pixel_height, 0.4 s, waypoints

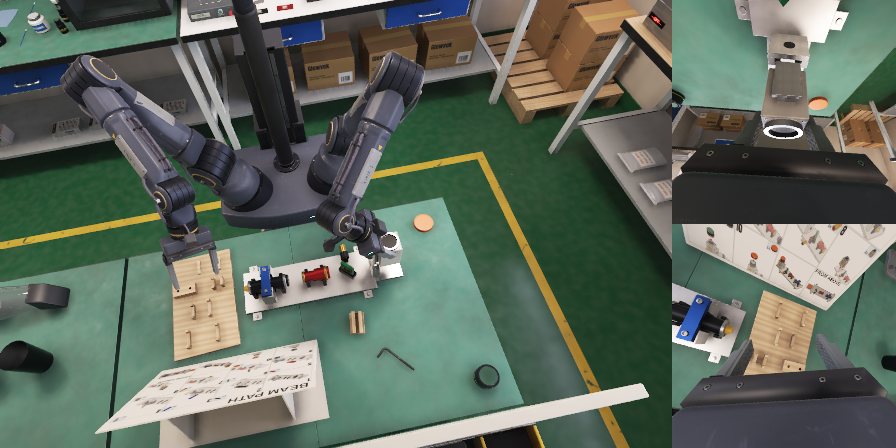R -408 874 359, 0 84 -55, -78 -34 -52, 90. L 79 893 445, 56 82 11, -19 0 98, 58. Base. Camera 1049, -5 87 49, 100 6 0

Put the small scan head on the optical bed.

R195275174 L387243154500501500490 B500500500
